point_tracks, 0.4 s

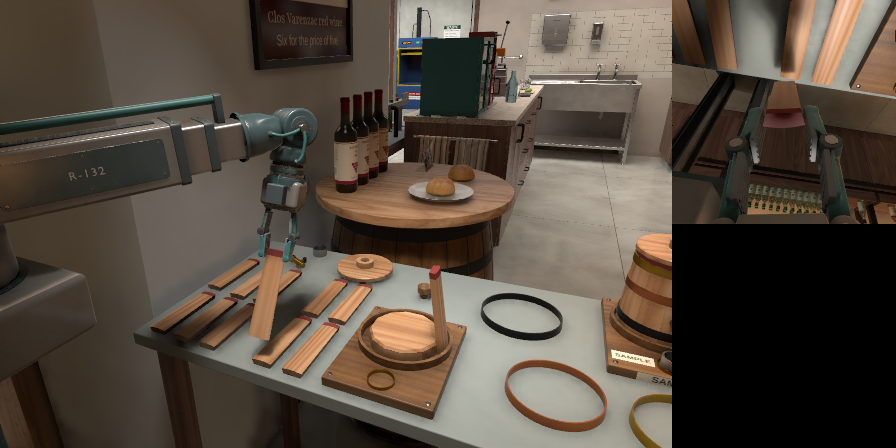R -112 50 860, -15 98 15, 95 19 -24, 35. Base. Camera 557, -2 -93 -36
0: (283.9, 186.2, 0.842)
1: (261.6, 246.9, 0.867)
2: (288.9, 252.8, 0.854)
base: (0.000, 0.000, 0.000)

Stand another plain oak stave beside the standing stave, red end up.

0: (347.9, 186.7, 0.760)
1: (323.4, 250.2, 0.801)
2: (349.5, 253.1, 0.807)
